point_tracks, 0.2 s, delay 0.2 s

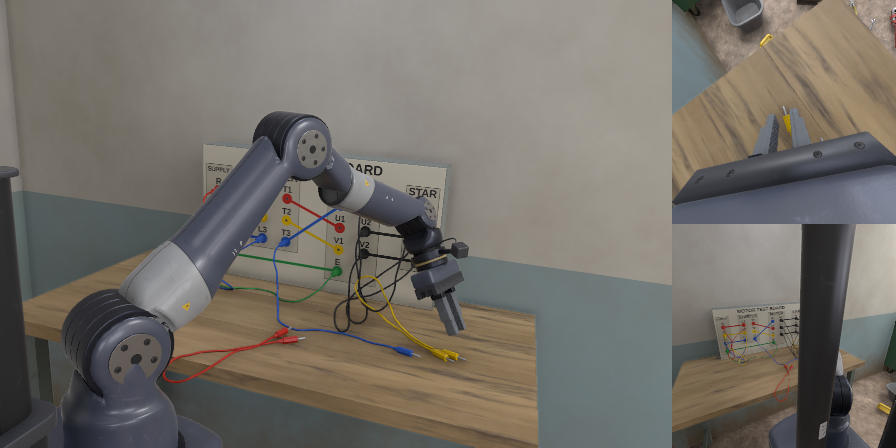R 228 196 1033, 34 94 -8, -62 16 -77, 19. Base. Camera 503, 5 -97 -25
0: (432.2, 266.2, 1.043)
1: (459.1, 322.4, 1.048)
2: (449.8, 328.6, 1.018)
base: (0.000, 0.000, 0.000)

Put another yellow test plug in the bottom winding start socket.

0: (443.0, 291.2, 1.035)
1: (470.1, 346.8, 1.044)
2: (462.2, 354.2, 1.012)
